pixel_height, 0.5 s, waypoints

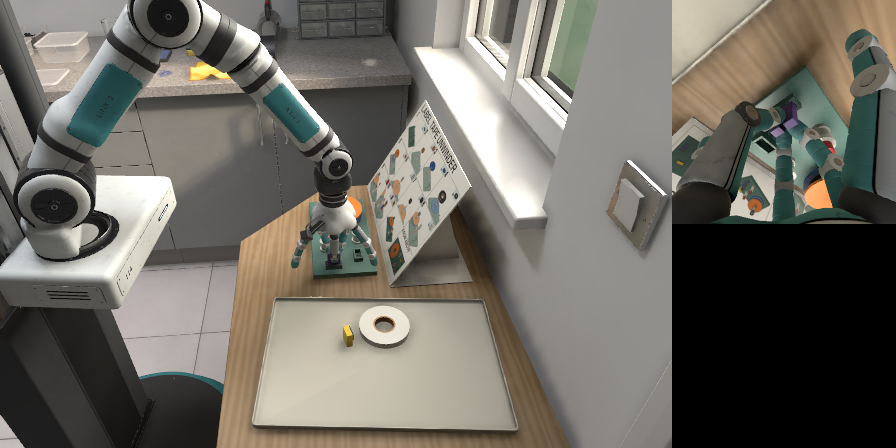R -20 764 892, -1 100 0, -3 0 100, 6, tips 0 -11 146, 89 -29 145, 6 9 146, -7 10 146, -89 -29 145. Base. Camera 820, -1 60 80, 100 2 0

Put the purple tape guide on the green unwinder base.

R333256047500500500494t500515491i500500500m493487492r508488492l500500500 B500500500
